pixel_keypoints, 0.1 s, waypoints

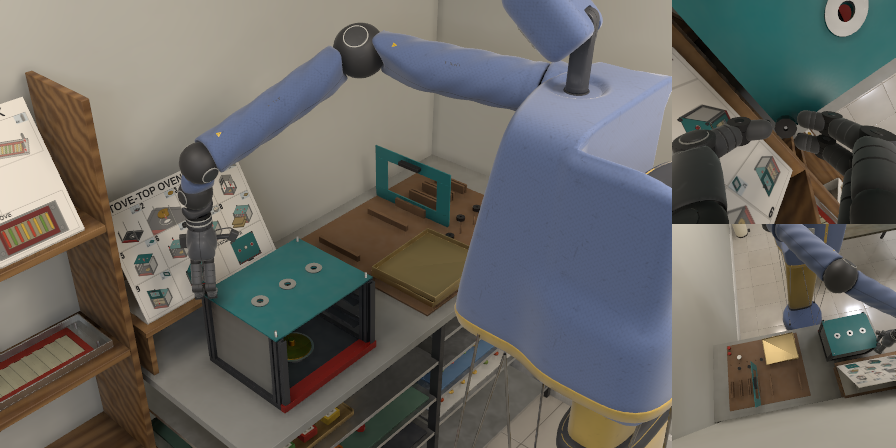R -308 153 2032, 2 85 53, 9 53 -84, 28, tips 0 -25 158, 15 25 160, -15 25 160. Base. Camera 1440, -2 -84 -54

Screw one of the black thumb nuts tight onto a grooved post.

R365531500366589496376598504t500500500i500500501m500500500 B500500500
